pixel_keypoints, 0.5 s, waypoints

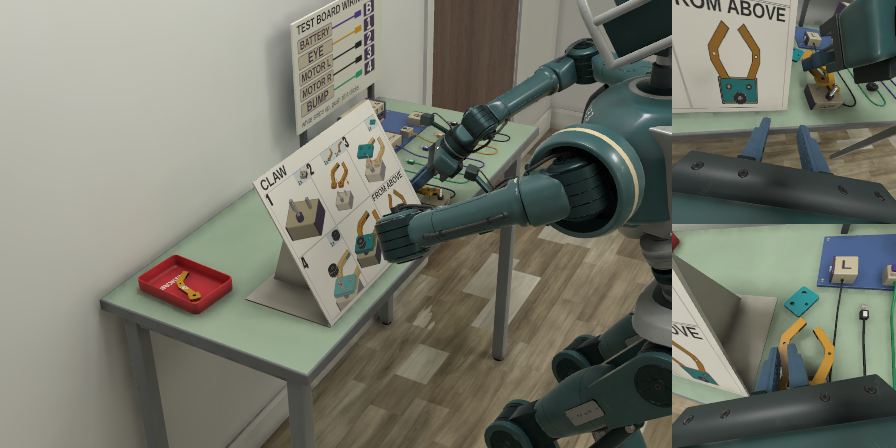R 171 -84 2003, -63 62 47, 14 -50 85, 12. L 241 -7 1907, -55 20 81, 73 -36 59, 38. Base. Camera 999, -3 -86 -50

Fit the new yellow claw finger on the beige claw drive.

R612391500575447503576441498 B500500500
